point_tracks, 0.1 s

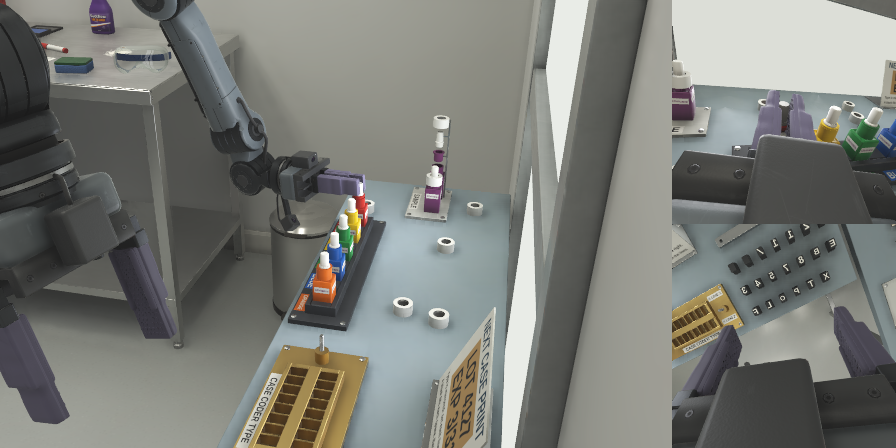R -162 95 498, 29 91 28, -49 39 -78, 94. L 33 -67 1200, 88 14 -46, -48 40 -78, 11. Base. Camera 586, 1 -89 -46
0: (33.7, 200.7, 0.464)
1: (159.2, 318.1, 0.542)
2: (37.6, 407.1, 0.453)
10: (294.0, 176.0, 1.255)
11: (350.1, 186.8, 1.188)
12: (358.3, 180.3, 1.212)
base: (0.000, 0.000, 0.000)

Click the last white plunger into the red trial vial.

0: (34.0, 200.3, 0.464)
1: (159.5, 317.7, 0.542)
2: (37.9, 406.6, 0.453)
10: (294.0, 174.2, 1.254)
11: (351.6, 183.7, 1.190)
12: (357.0, 179.5, 1.206)
